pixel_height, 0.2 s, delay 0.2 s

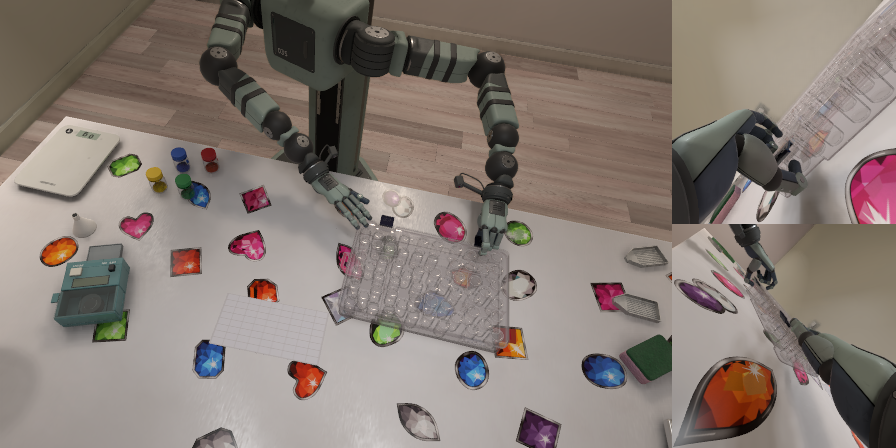R 70 821 617, 34 88 -34, 54 -48 -69, 25, tips 47 87 62, 23 121 81, 4 128 86, -15 121 83. L 357 784 504, -14 84 -53, 20 55 81, 25, tips 13 -14 91, 13 -66 92, 5 -37 62, -9 -34 56. Camera 827, 4 81 59, 100 -5 0

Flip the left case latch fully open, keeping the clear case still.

R347217002502500501498t500500500i500500500m500497503r501495505 L478246045500500500506t500505501i500496501m500500499r500500500
